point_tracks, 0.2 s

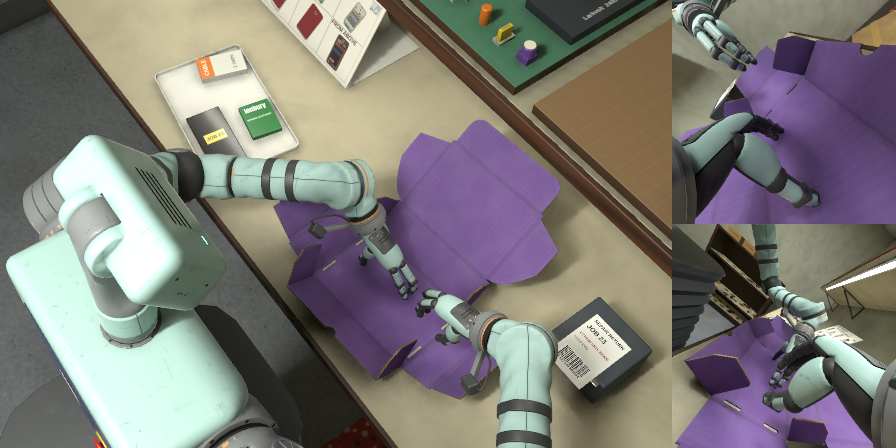R 151 158 1322, -28 34 90, -53 -83 15, 34, tips 13 16 104, 18 63 105, 3 63 105. L 86 92 1468, 3 54 84, -73 -56 38, 81, tips 15 9 103, 18 -89 104, 2 -89 105. Base. Camera 1312, 0 -52 -85
0: (463.0, 304.5, 1.214)
1: (440.5, 338.3, 1.318)
2: (421.5, 308.8, 1.326)
3: (0.013, 0.016, 0.104)
4: (0.018, 0.063, 0.105)
5: (0.003, 0.063, 0.105)
10: (385.6, 240.0, 1.367)
11: (362.6, 259.1, 1.488)
12: (406.1, 292.8, 1.449)
13: (0.015, 0.009, 0.103)
14: (0.018, -0.089, 0.104)
15: (0.002, -0.089, 0.105)
base: (0.000, 0.000, 0.000)

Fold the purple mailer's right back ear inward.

0: (486.3, 265.6, 1.247)
1: (464.7, 315.9, 1.335)
2: (442.8, 289.0, 1.350)
3: (0.012, 0.016, 0.104)
10: (384.3, 241.6, 1.376)
11: (361.6, 261.0, 1.496)
12: (404.8, 294.4, 1.457)
13: (0.016, 0.006, 0.103)
14: (0.018, -0.088, 0.104)
15: (0.003, -0.088, 0.106)
